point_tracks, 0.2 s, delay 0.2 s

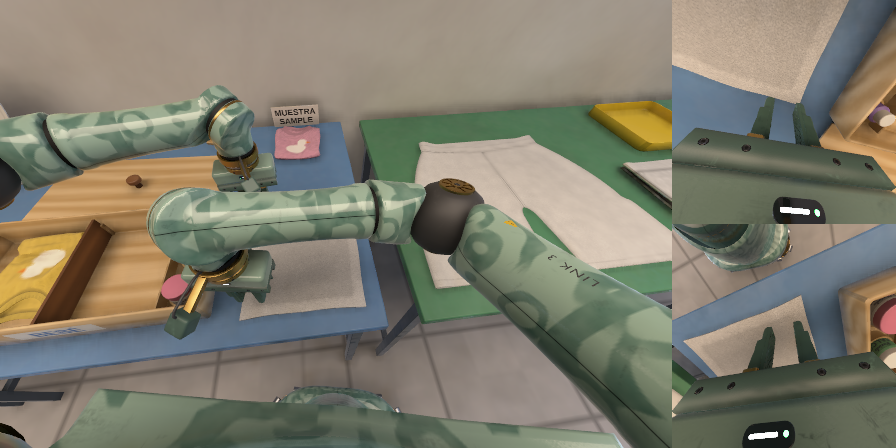R -151 125 420, -1 60 80, -100 -2 1, 27. L -176 -44 544, 0 59 81, -98 17 -12, 27. Base. Head 4 54. Camera 486, 0 -59 -81
0: (224.7, 262.1, 0.324)
1: (262.8, 294.2, 0.420)
2: (236.2, 293.5, 0.420)
10: (241.4, 162.2, 0.447)
11: (247.8, 205.5, 0.542)
12: (268.8, 202.1, 0.547)
base: (0.000, 0.000, 0.000)
head: (0.069, 0.941)

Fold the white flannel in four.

0: (212.8, 274.2, 0.327)
1: (253.5, 301.3, 0.425)
2: (226.3, 304.1, 0.421)
10: (237.3, 168.7, 0.456)
11: (244.5, 209.1, 0.553)
12: (265.1, 207.3, 0.555)
head: (0.067, 0.941)
